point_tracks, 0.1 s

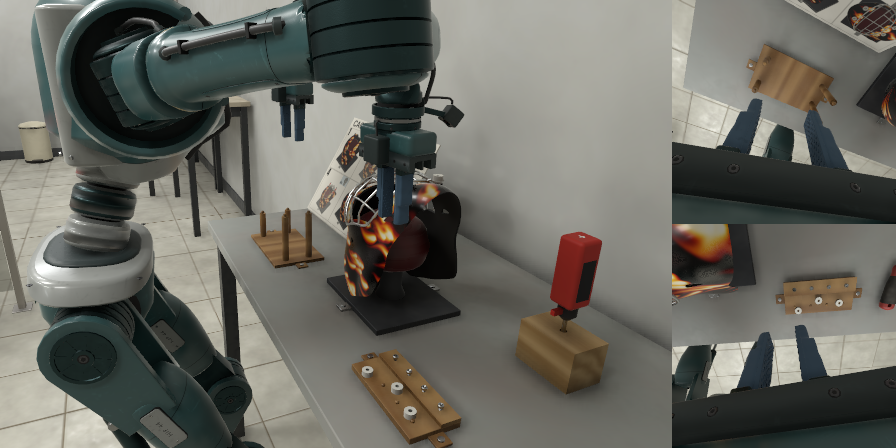R 82 -17 720, 0 93 36, 54 30 -78, 25. L -101 -211 1178, -1 94 35, 59 29 -76, 46. Base. Camera 489, 2 -94 -35
0: (396.2, 127.1, 0.677)
1: (382.6, 206.6, 0.738)
2: (402.4, 215.5, 0.703)
10: (290.7, 80.0, 1.135)
11: (299.4, 135.2, 1.152)
12: (284.6, 130.9, 1.203)
base: (0.000, 0.000, 0.000)

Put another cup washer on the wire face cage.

0: (384.1, 164.3, 0.672)
1: (371.0, 241.8, 0.731)
2: (391.5, 252.1, 0.697)
10: (290.7, 80.0, 1.135)
11: (299.3, 135.3, 1.152)
12: (284.6, 130.9, 1.203)
